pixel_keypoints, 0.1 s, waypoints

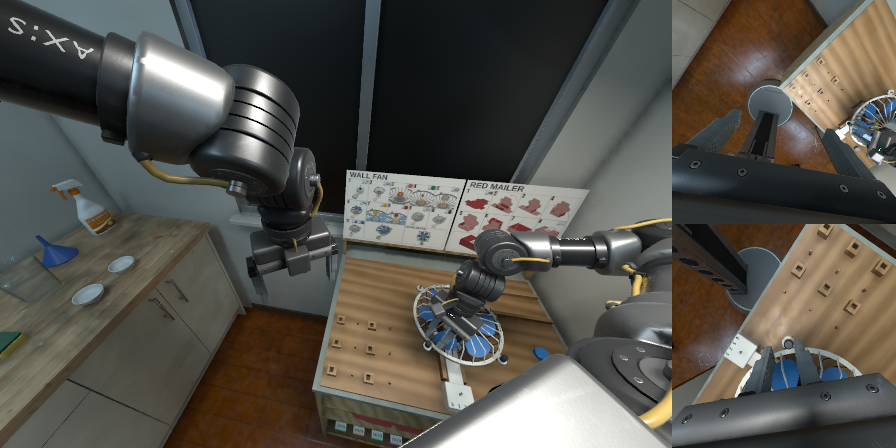R 263 301 592, -25 85 47, -59 -52 62, 28. L -67 106 400, 0 78 63, 93 -23 29, 110. Base. Head -22 39. Camera 1636, 0 -78 -63

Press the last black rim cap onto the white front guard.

R652629449639690446618671439 L453511497496571498425605498 B500500500 E496502
